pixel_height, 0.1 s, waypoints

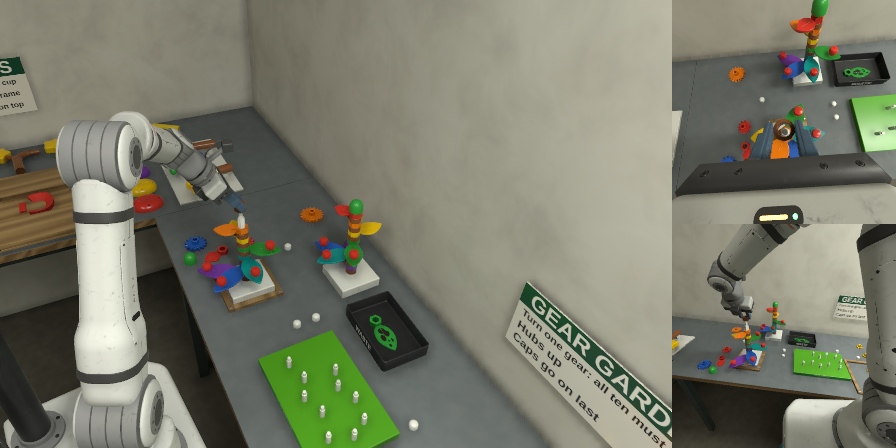R -206 750 1011, 52 81 27, 46 0 -89, 30. Base. Camera 1037, 3 62 78, 100 -4 0

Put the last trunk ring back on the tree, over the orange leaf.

R238202287500500500471 B500500500
